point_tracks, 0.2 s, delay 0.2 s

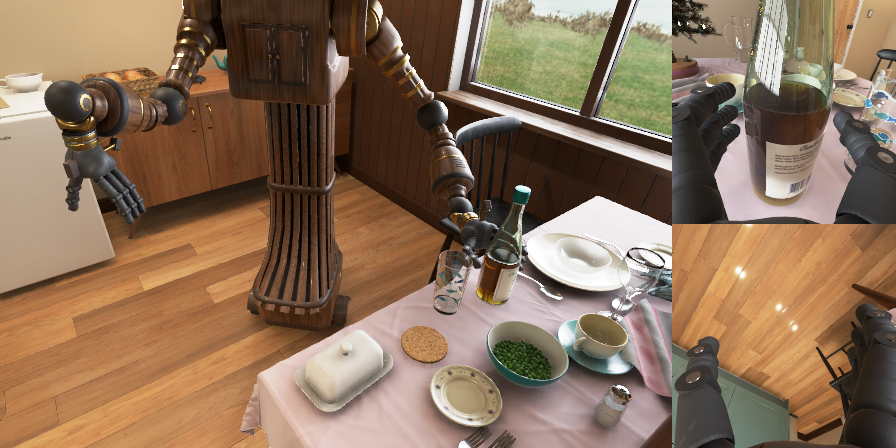R -506 -35 921, -2 84 55, 99 11 -13, 126, tips 0 -75 145, 23 74 147, 0 74 147, -23 74 147. L 388 87 1003, 18 54 -82, -98 8 -16, 94, tips 0 59 145, 23 -53 146, 0 -53 146, -23 -53 146. Camera 715, 2 -84 -55
0: (86.2, 156.2, 0.855)
1: (72.5, 203.5, 0.931)
2: (133.7, 210.6, 0.911)
3: (0.000, -0.075, 0.145)
4: (0.023, 0.074, 0.147)
5: (0.000, 0.074, 0.147)
6: (-0.023, 0.074, 0.147)
10: (475.7, 231.5, 1.102)
11: (476.2, 261.9, 0.994)
12: (520.6, 257.2, 1.012)
13: (0.000, 0.059, 0.145)
14: (0.023, -0.053, 0.146)
15: (0.000, -0.053, 0.146)
16: (-0.023, -0.053, 0.146)

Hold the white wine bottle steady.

0: (86.1, 156.2, 0.855)
1: (72.4, 203.6, 0.931)
2: (133.6, 210.7, 0.911)
10: (476.6, 232.4, 1.098)
11: (480.2, 262.9, 0.991)
12: (518.8, 258.7, 1.007)
13: (0.000, 0.052, 0.145)
14: (0.023, -0.044, 0.146)
15: (0.000, -0.044, 0.146)
16: (-0.023, -0.044, 0.146)
